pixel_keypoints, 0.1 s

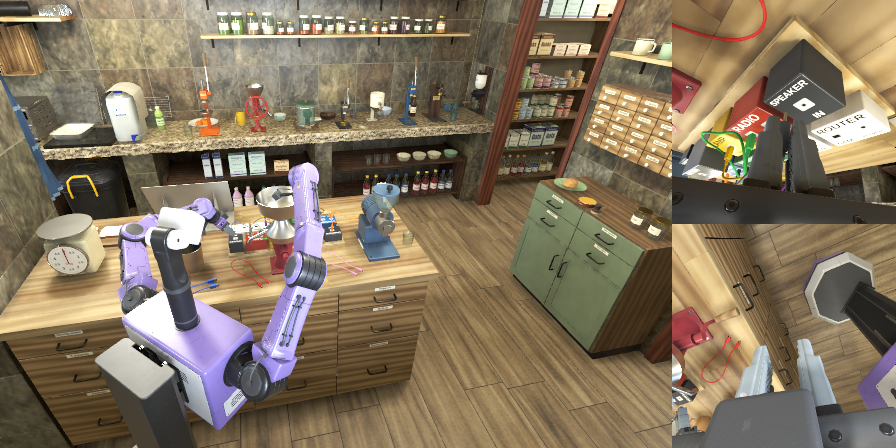R -114 30 1288, -7 84 53, 2 53 -85, 26. L -497 37 1796, 38 53 76, -69 -39 61, 11. Base. Camera 1128, 1 -85 -53

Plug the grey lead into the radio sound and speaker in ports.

R466466500466506500465517500 L381487515396505512397507517 B500500500
